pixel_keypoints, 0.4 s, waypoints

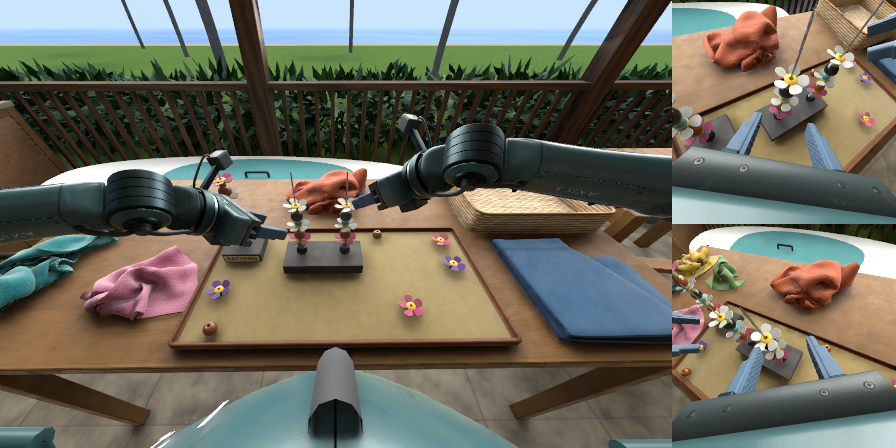R 71 -55 457, -46 13 88, 79 -40 47, 61. L -133 4 451, 49 15 86, 75 44 -50, 60. Base. Head 0 41. Camera 483, 0 -75 -66

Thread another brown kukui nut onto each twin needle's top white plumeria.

R568469790530483776558475725 L303599453390620432377577455 B500500500
